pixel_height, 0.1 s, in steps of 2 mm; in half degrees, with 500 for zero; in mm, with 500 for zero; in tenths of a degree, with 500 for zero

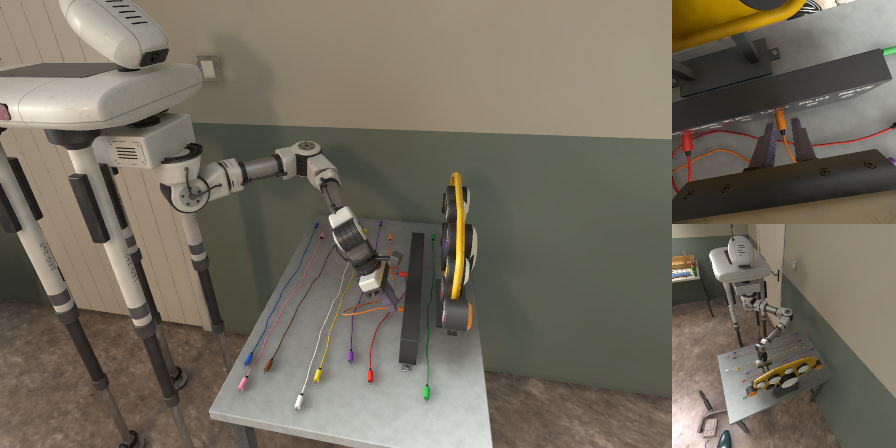R 124 701 788, 48 87 -12, -24 0 -97, 22. Base. Camera 1517, -2 50 86, 100 3 0

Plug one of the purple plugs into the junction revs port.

R384303412500514500500 B500500500
